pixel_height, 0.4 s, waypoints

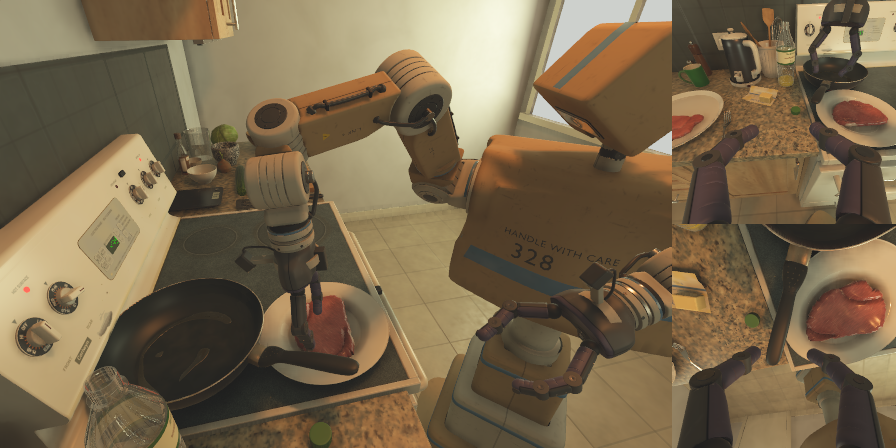R -39 390 360, 14 99 -6, 11 4 99, 54, tips 0 -35 146, 0 35 146. L 213 360 273, -90 40 -16, -17 -1 98, 59, tips 0 38 146, 0 -38 146. Camera 552, 0 51 86, 100 1 0

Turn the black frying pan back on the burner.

R314328160504523494501t500499500i500500500 L529358201500492496501t500500500i500499500
